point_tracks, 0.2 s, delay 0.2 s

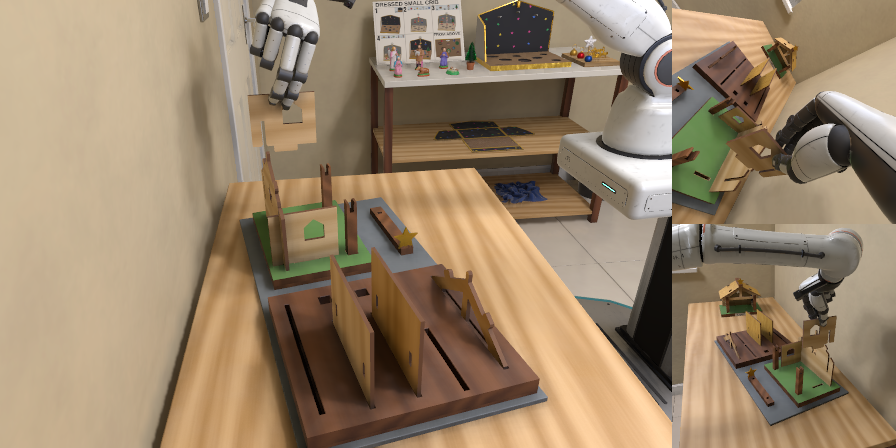R -99 -231 955, -32 90 28, 19 35 -92, 1, tips 21 55 176, 33 78 178, 9 78 178, -14 61 79, -31 60 72. Base. Camera 533, -4 -88 -48
0: (300.4, 27.1, 0.921)
1: (279.5, 93.7, 0.965)
2: (280.6, 95.3, 0.945)
3: (0.021, 0.055, 0.176)
4: (0.033, 0.078, 0.178)
5: (0.009, 0.078, 0.178)
6: (-0.014, 0.061, 0.079)
7: (-0.031, 0.060, 0.072)
base: (0.000, 0.000, 0.000)

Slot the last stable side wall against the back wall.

0: (295.3, 44.5, 0.954)
1: (275.7, 108.9, 0.992)
2: (277.9, 110.4, 0.974)
3: (0.023, 0.070, 0.171)
4: (0.033, 0.071, 0.175)
5: (0.008, 0.071, 0.174)
